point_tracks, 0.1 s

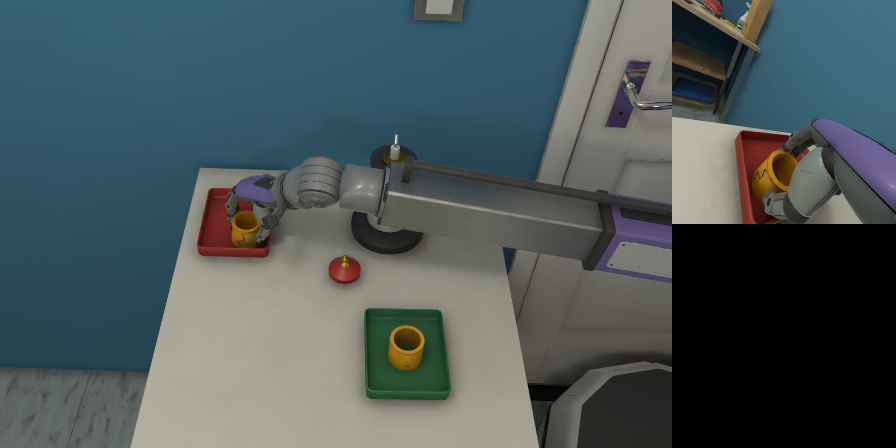R -166 1 1295, -25 65 72, -73 -61 30, 47, tips 15 14 122, 24 76 123, 6 76 123, -8 29 64, -17 31 57. Camera 970, 2 -70 -71
0: (255.5, 178.1, 1.209)
1: (257.1, 235.0, 1.285)
2: (231.8, 212.4, 1.305)
3: (0.015, 0.014, 0.122)
4: (0.024, 0.076, 0.123)
5: (0.006, 0.076, 0.123)
6: (-0.008, 0.029, 0.064)
7: (-0.017, 0.031, 0.057)

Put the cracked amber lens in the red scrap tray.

0: (255.4, 178.1, 1.209)
1: (257.1, 235.0, 1.285)
2: (231.8, 212.1, 1.306)
3: (0.015, 0.013, 0.122)
4: (0.025, 0.075, 0.123)
5: (0.006, 0.077, 0.123)
6: (-0.009, 0.029, 0.064)
7: (-0.018, 0.031, 0.057)
